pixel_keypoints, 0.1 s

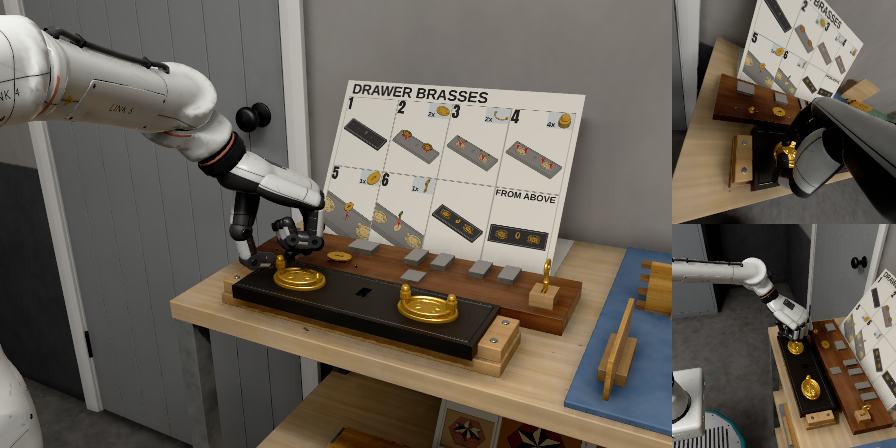R -78 61 971, 4 93 37, 87 -21 45, 4, tips 24 48 155, 26 84 157, 9 63 101, -14 59 91, -30 57 82. Base. Camera 471, -3 -93 -37

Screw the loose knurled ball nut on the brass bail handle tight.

R440445500439563501452558499t488505500i512496500m500500500r500500500l500500500 B500500500
